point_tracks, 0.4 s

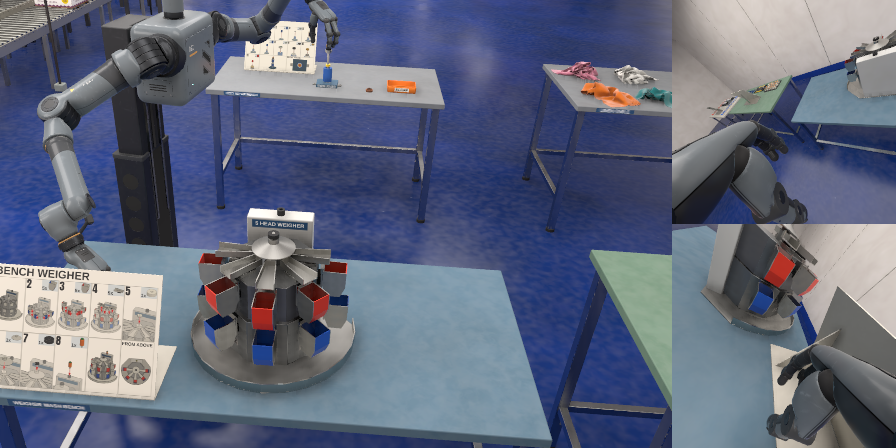R -629 178 1648, -5 86 51, 84 32 -45, 25, tips 17 18 123, 26 74 124, 6 44 75, -13 40 66. L -49 -643 2173, -4 86 52, -74 -37 56, 69, tips 17 -4 124, 27 -89 125, 6 -89 125, -13 -40 67. Base. Camera 1865, 5 -86 -51
0: (92.5, 252.2, 1.587)
1: (93.6, 286.7, 1.658)
2: (104.7, 292.8, 1.638)
3: (0.017, 0.018, 0.123)
4: (0.026, 0.074, 0.124)
5: (0.006, 0.044, 0.075)
6: (-0.013, 0.040, 0.066)
10: (322.1, 5.0, 2.111)
11: (311.9, 37.8, 2.198)
12: (330.4, 43.0, 2.148)
13: (0.017, -0.004, 0.124)
14: (0.027, -0.089, 0.125)
15: (0.006, -0.089, 0.125)
16: (-0.013, -0.040, 0.067)
base: (0.000, 0.000, 0.000)

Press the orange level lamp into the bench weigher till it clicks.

0: (63.2, 257.5, 1.600)
1: (65.4, 291.5, 1.671)
2: (76.1, 297.6, 1.651)
3: (0.016, 0.017, 0.123)
6: (-0.013, 0.041, 0.066)
10: (322.0, 5.0, 2.111)
11: (311.9, 37.8, 2.198)
12: (330.5, 43.0, 2.148)
14: (0.028, -0.089, 0.125)
